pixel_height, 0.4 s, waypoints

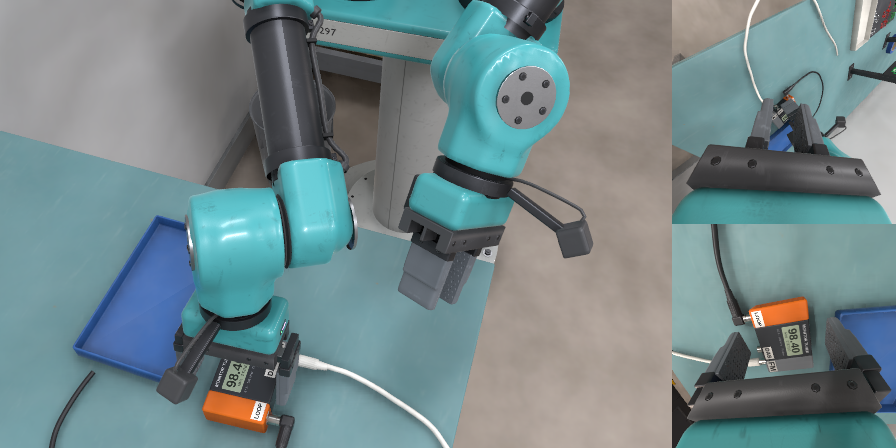R -103 662 301, -6 97 -25, -97 0 24, 94. L 88 524 325, -29 79 -54, -65 -57 -50, 28. Camera 716, 0 80 60, 100 0 0

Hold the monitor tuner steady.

R217316125500500500500 L430285192
